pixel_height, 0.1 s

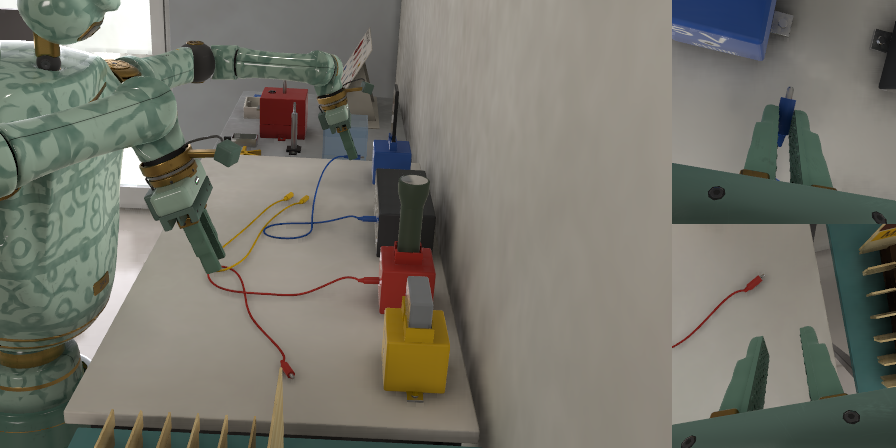R -143 469 937, 38 92 -1, -1 0 -100, 27. L 63 594 1762, 37 93 -2, -2 -1 -100, 11. Base. Camera 683, 2 40 91, 100 -4 0

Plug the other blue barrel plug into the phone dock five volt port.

R212256214500500500500 L351152086500500500489
